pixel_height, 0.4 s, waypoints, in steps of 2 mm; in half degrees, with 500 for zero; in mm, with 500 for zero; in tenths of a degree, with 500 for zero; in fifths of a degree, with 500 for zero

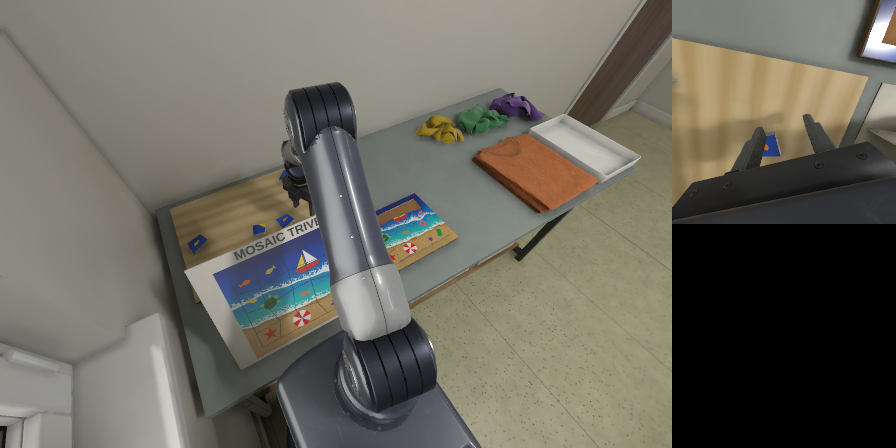R -101 723 614, 0 100 0, 83 0 -56, 55. Base. Head -29 53. Camera 1590, 0 80 60, 100 0 0

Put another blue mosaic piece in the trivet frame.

R282213428500525501500 B500500500
